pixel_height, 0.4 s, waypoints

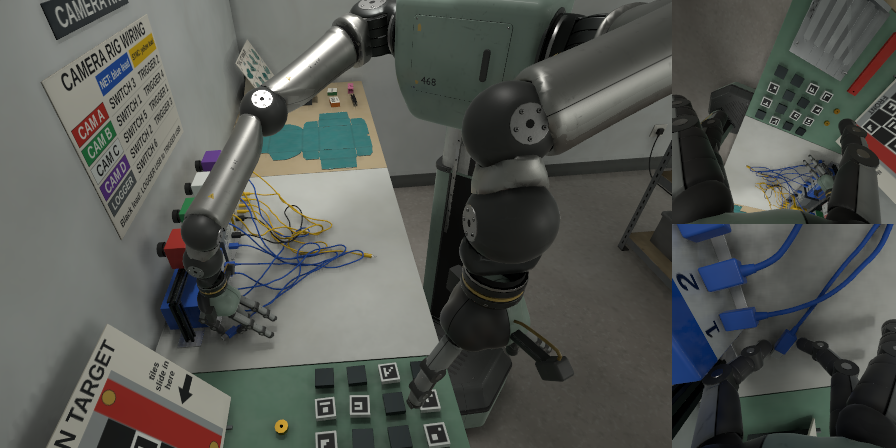R -294 770 593, 0 100 4, 100 0 -6, 29, tips 0 -24 145, 23 102 129, 0 22 147, -23 103 129. L 138 455 275, -1 100 -1, -90 -1 -44, 126, tips 0 76 145, 23 -101 131, 0 -74 146, -23 -103 129. Base. Camera 791, -3 62 78, 100 5 0

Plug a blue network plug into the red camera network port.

R229329016500500500502t500500500i500500500m500500500r500500500 L467369337500500500499t500500500i500498499m500500500r500500500 B500500500
